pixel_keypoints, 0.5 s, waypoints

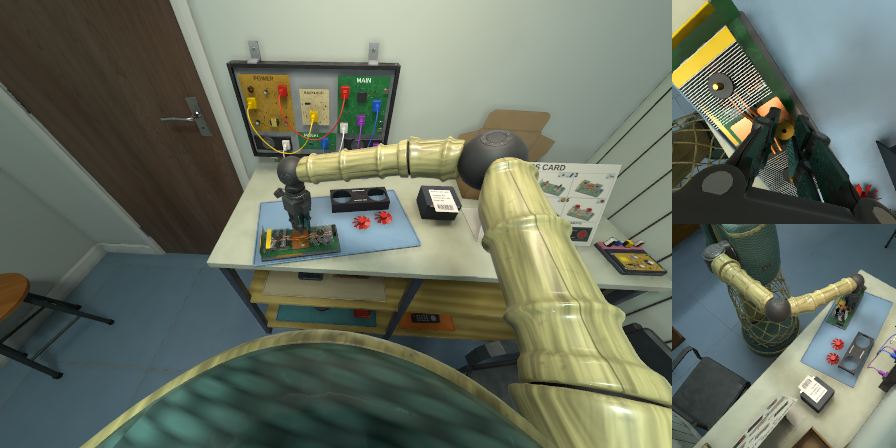R -128 4 821, 0 68 73, 67 -54 51, 21. Camera 680, 0 -67 -74

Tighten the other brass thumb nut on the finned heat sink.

R460463501460501512469500491
